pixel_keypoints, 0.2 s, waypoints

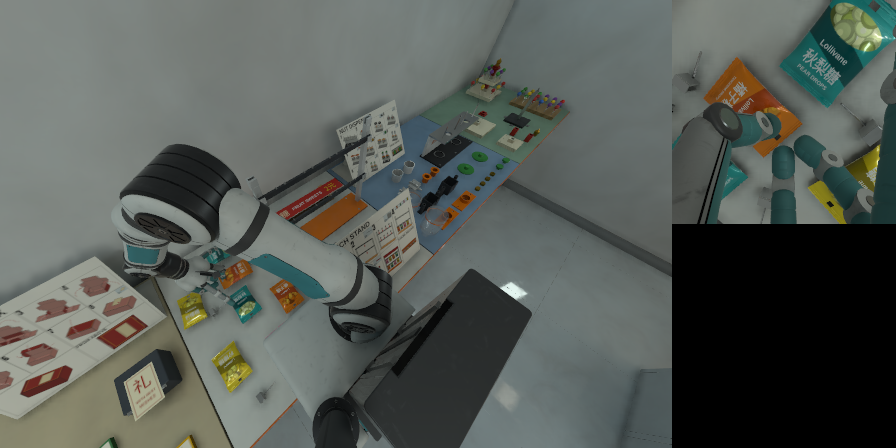R -408 190 769, 23 41 88, -86 51 -1, 15, tips 0 -17 146, 107 -35 134, 10 12 146, -8 11 148, -110 -36 132. Base. Camera 863, 0 -57 -82

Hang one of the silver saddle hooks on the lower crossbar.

R353588520381598519368611503t500496500i504499497m503505500r496507498l497499497 B500500500
